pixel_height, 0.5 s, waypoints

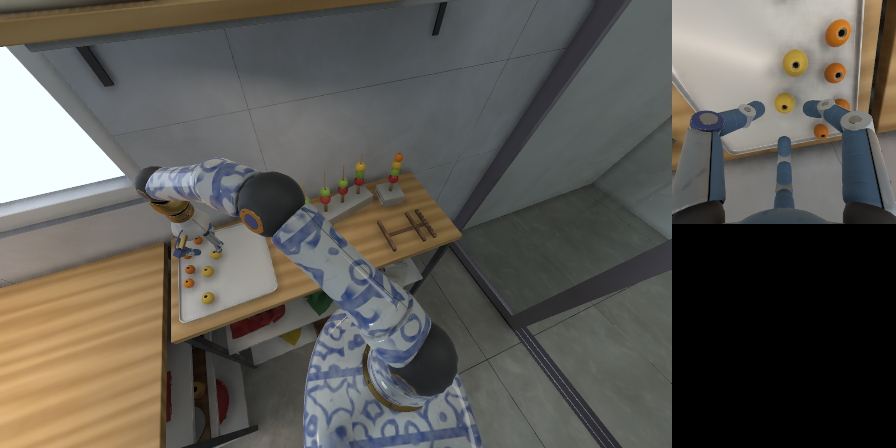R -373 623 371, 1 100 0, -91 1 41, 51, tips 0 -33 146, 29 16 146, -29 17 147. Base. Camera 698, 0 81 58, 100 0 0

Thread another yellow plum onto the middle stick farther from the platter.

R210246061501500502500t500500500i500500500m500500500 B500500500
